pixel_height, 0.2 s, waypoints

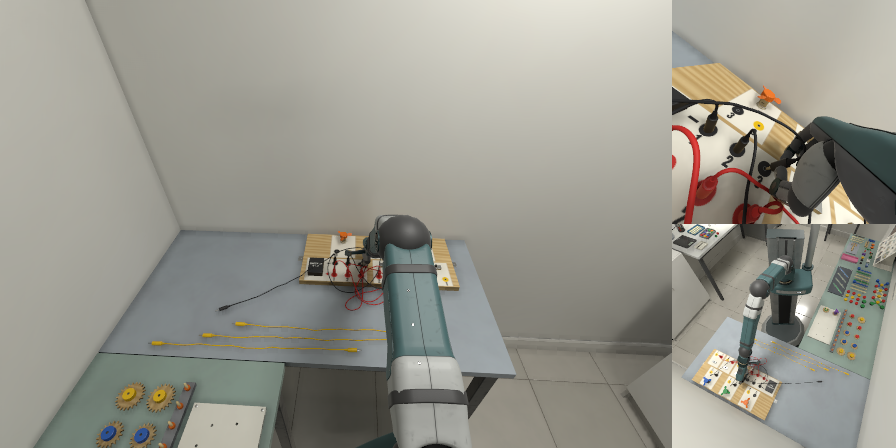R 108 831 800, -8 99 6, 12 -5 99, 0, tips 17 35 107, 18 55 109, 7 46 62. Base. Camera 873, 0 63 77, 100 0 0

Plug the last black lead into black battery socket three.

R364261037500500500499t502515491i503485491m500499501 B500500500
